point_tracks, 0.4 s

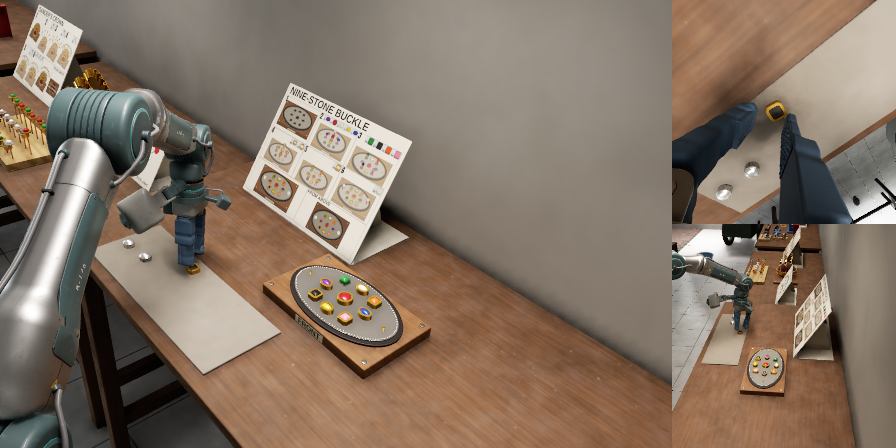R -308 72 1229, -10 92 38, -17 36 -92, 35. Base. Camera 785, 7 -84 -54
0: (186.4, 203.8, 1.183)
1: (191.3, 252.4, 1.254)
2: (180.7, 263.4, 1.204)
base: (0.000, 0.000, 0.000)

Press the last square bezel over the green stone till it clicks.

0: (188.8, 215.6, 1.188)
1: (193.5, 263.4, 1.259)
2: (183.0, 274.8, 1.209)
